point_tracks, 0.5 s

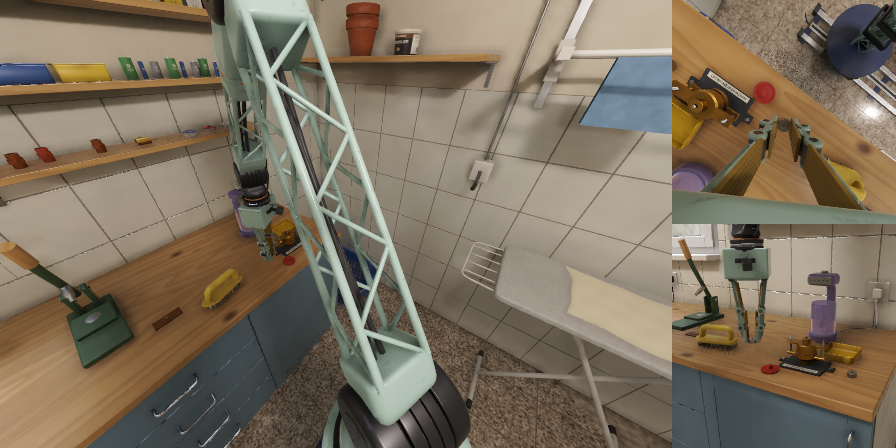R -269 116 902, 0 81 58, -17 57 -80, 23. Base. Camera 713, 0 -81 -58
0: (262.6, 227.8, 0.832)
1: (270.3, 248.2, 0.919)
2: (265.9, 255.4, 0.885)
base: (0.000, 0.000, 0.000)

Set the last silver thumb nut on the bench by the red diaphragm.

0: (263.6, 240.5, 0.852)
1: (271.3, 261.7, 0.927)
2: (266.8, 264.0, 0.916)
